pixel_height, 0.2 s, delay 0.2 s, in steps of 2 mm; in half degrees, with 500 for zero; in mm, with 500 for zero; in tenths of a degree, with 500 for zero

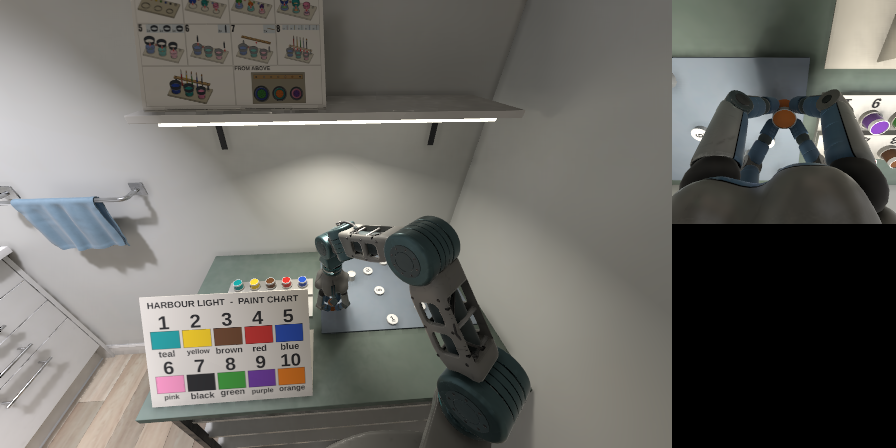R -11 687 496, 0 100 0, -75 0 66, 26, tips 0 -22 158, 23 0 157, 0 23 158, -23 0 157. Base. Camera 1566, 0 59 81, 100 0 0

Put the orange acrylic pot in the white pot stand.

R306295436500500500485t500510496i488500494m500485493r512500495 B500500500
